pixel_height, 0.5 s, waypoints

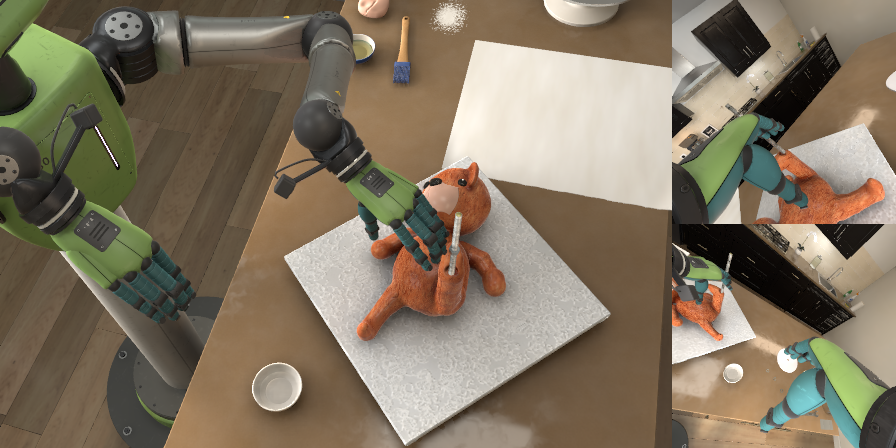R -294 762 414, 0 100 0, 88 0 -48, 96, tips 15 -12 123, 21 106 124, 4 106 125, -13 107 122, -28 104 102. L 25 935 542, 25 94 -23, -69 34 64, 96, tips 15 12 123, 21 -105 125, 4 -106 125, -12 -107 121, -28 -104 102. Camera 1183, -7 84 53, 100 8 0

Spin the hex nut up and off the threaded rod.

R146275422 L416230249t500500500i500499499m500499500r500500500l500500500
